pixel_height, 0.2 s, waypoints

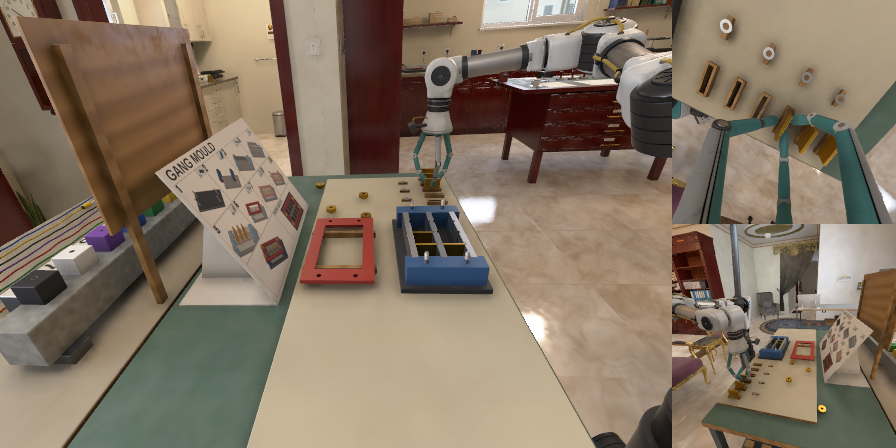R 262 375 931, -1 100 0, 8 0 100, 20, tips 0 -16 199, 14 9 199, -14 8 199. Base. Camera 417, -3 47 88, 100 6 0

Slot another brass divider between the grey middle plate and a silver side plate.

R431180042500501500491t500505500i496497500m503498500
